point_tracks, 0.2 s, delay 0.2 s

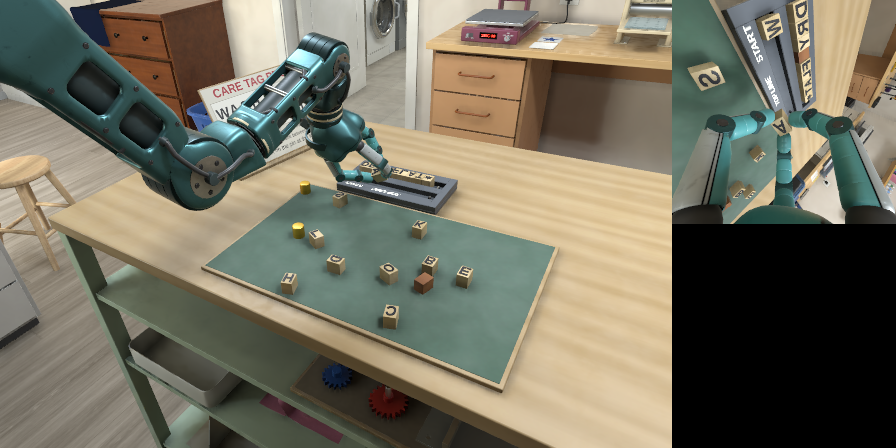R 74 -101 881, 64 44 63, 75 -57 -35, 22, tips 0 -22 152, 13 8 150, -18 11 152. Base. Camera 494, -6 -83 -55
0: (333.9, 131.2, 0.805)
1: (366.7, 174.9, 0.889)
2: (384.5, 161.0, 0.874)
3: (0.000, -0.022, 0.152)
4: (0.013, 0.008, 0.150)
5: (-0.018, 0.011, 0.152)
base: (0.000, 0.000, 0.000)

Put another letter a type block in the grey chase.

0: (342.2, 110.9, 0.851)
1: (365.4, 163.4, 0.925)
2: (375.8, 163.9, 0.904)
3: (0.000, -0.018, 0.150)
5: (-0.014, 0.008, 0.150)
